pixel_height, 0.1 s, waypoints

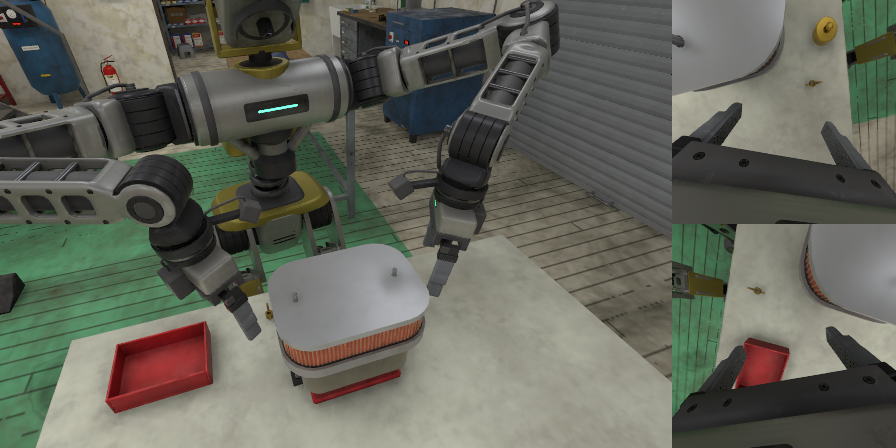R -170 395 345, 12 99 8, 74 -4 -67, 110. L 141 393 429, -16 99 -1, 17 4 99, 110. Base. Camera 521, -2 59 81, 100 3 0

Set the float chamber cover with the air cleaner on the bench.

R233319136505538497500 L436272132502464504500 B500500500
